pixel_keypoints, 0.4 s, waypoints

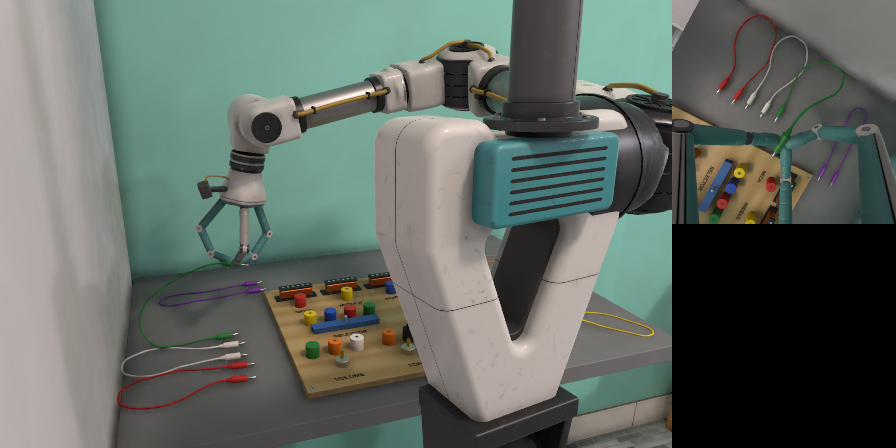R -190 98 982, -17 95 26, -30 -30 90, 5, tips 0 -12 165, 4 6 165, -5 6 165. Base. Camera 516, -1 -95 -31

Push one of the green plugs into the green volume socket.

R482517437439607404437600400t500514493i488488490m513488489 B500500500
